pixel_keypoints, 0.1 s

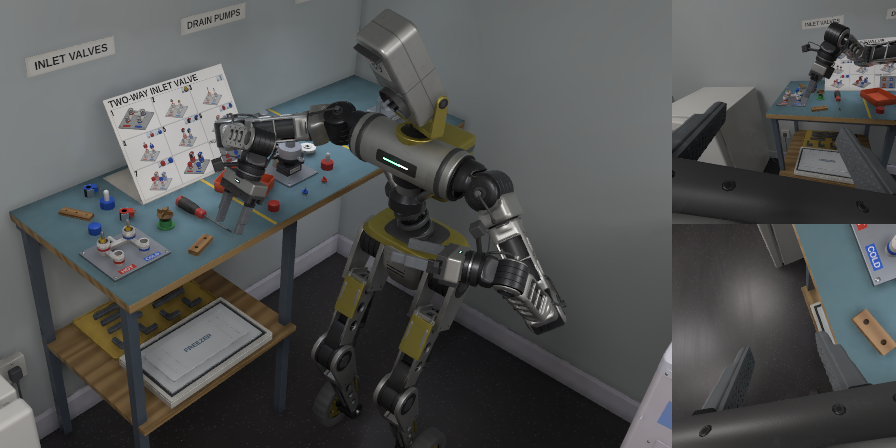R -252 -3 1732, -37 90 23, -67 -43 60, 62. L 140 53 1449, -92 -23 33, 37 -18 91, 110. Base. Camera 1154, 8 -82 -57

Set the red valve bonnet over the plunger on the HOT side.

R411428500 L627560500 B492500488
